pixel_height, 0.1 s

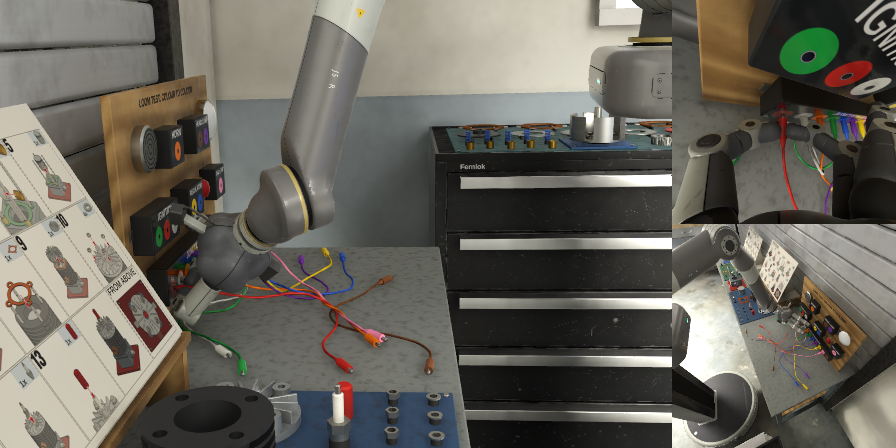R -228 353 1042, -63 58 51, 20 -51 83, 4, tips 0 -16 157, 30 111 168, 0 11 159, -30 111 168. Base. Camera 411, -1 24 97, 100 3 0

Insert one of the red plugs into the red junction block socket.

R182286062499500496496t500521485i500492505m500468475r500494504 B500500500
